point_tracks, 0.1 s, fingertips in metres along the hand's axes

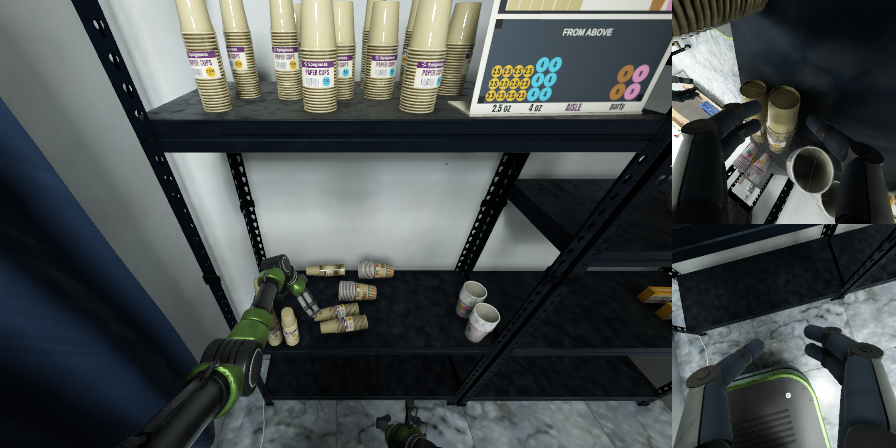R 172 534 689, 12 34 93, 98 9 -16, 44, tips 0 -31 145, 12 30 146, -12 31 146. L -77 309 938, 57 80 19, -15 -13 98, 49, tips 0 34 146, 12 -32 146, -12 -33 146. Base. Head 0 38. Camera 1436, 0 -79 -62
0: (404.7, 440.6, 0.578)
1: (386.7, 418.0, 0.695)
2: (411.1, 423.1, 0.684)
3 thumb: (0.000, -0.031, 0.145)
4 index: (0.012, 0.030, 0.146)
5 middle: (-0.012, 0.031, 0.146)
10: (294.6, 282.5, 0.915)
11: (313.5, 303.0, 0.972)
12: (314.8, 311.6, 0.904)
13 thumb: (0.000, 0.034, 0.146)
14 index: (0.012, -0.032, 0.146)
15 middle: (-0.012, -0.033, 0.146)
base: (0.000, 0.000, 0.000)
head: (-0.001, 0.663)

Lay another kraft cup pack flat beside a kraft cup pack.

0: (404.7, 440.7, 0.577)
1: (386.7, 418.0, 0.694)
2: (411.1, 423.1, 0.684)
4 index: (0.012, 0.029, 0.146)
10: (297.4, 286.3, 0.919)
11: (316.2, 306.5, 0.976)
12: (317.7, 315.3, 0.908)
13 thumb: (0.000, 0.033, 0.146)
15 middle: (-0.012, -0.032, 0.146)
